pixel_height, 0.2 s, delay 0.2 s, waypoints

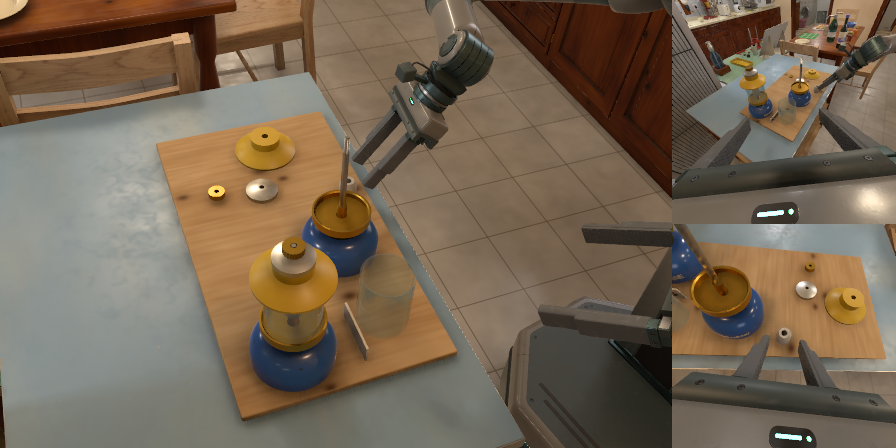R 92 851 941, -56 81 -15, -25 0 97, 54. L 304 626 527, -71 51 49, 53 -7 84, 128. Camera 929, 3 73 69, 100 -5 0

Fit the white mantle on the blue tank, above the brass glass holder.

R353180051 L573272303500500500500
